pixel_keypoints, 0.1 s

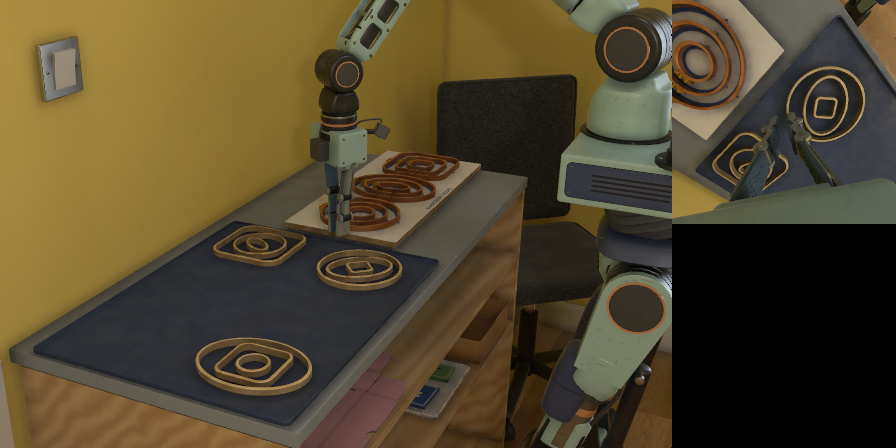R 5 -3 1658, 0 93 38, 55 32 -78, 13. Base. Camera 693, 0 -93 -38

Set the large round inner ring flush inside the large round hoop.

R500418498495507498505516498
